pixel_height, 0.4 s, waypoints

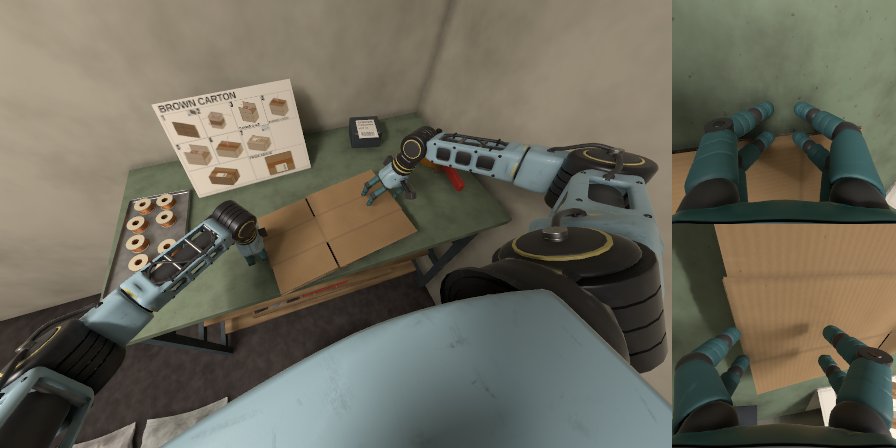R 140 565 477, -26 96 10, -88 -19 -44, 85, tips 19 -52 130, 19 48 131, -19 48 131, -19 -49 131. L -240 621 308, -11 98 17, -40 -20 90, 20, tips 19 18 131, 19 -18 131, -19 -18 132, -19 18 131. Base. Head -28 57. Camera 641, 0 84 54, 100 0 0

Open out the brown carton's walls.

R372183140499500502487t500508501i500490501m500490501r500508501 L256249018505500492501t500500500i500500500m500496501r500500500 B500500500
